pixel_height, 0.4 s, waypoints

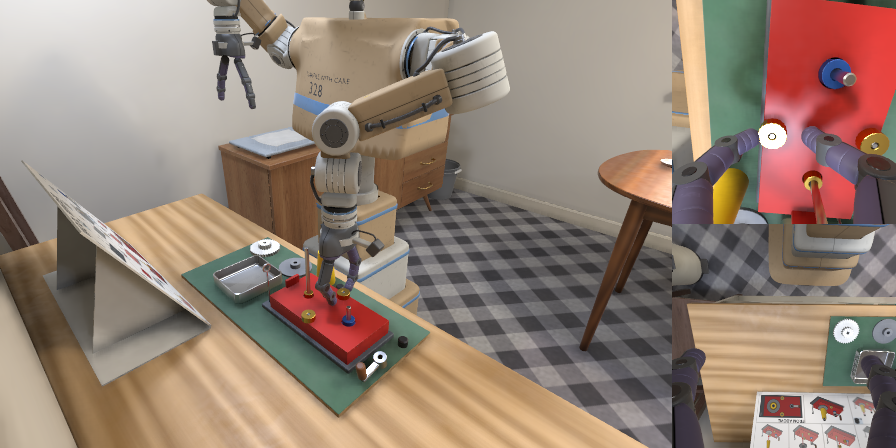R -251 183 1021, 0 100 0, 68 0 -73, 126, tips 0 -74 146, 0 74 147. L 6 456 595, 1 100 0, -60 1 -80, 34, tips 0 23 146, 0 -28 147. Base. Camera 522, 0 47 88, 100 0 0

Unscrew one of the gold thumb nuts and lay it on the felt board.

R234098338i500500500 L341280067500500500488t500500500i500512497
